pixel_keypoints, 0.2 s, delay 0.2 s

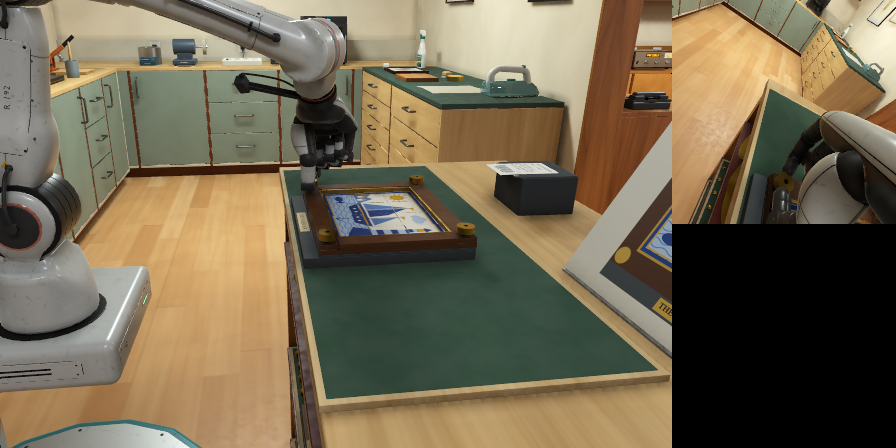R -45 -67 1028, -1 93 36, 12 -35 93, 8, tips 24 46 153, 25 87 156, 9 64 89, -14 60 80, -31 59 73. Base. Camera 346, 1 -93 -36

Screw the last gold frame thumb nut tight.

R474350497472447503479443492t502514494i503485493m500499500r500500500l501500501 B500500500
